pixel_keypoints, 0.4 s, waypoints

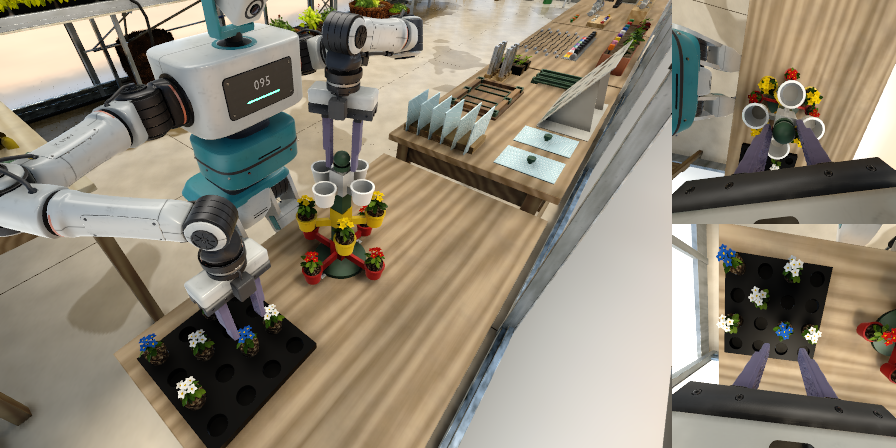R -172 184 647, 0 72 69, 65 -53 55, 53. L 13 -138 753, 0 72 69, 95 21 -21, 46. Base. Camera 749, 0 -72 -69

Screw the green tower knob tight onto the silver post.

R397586500395662500425623500 L506332501518403523491412478 B500500500
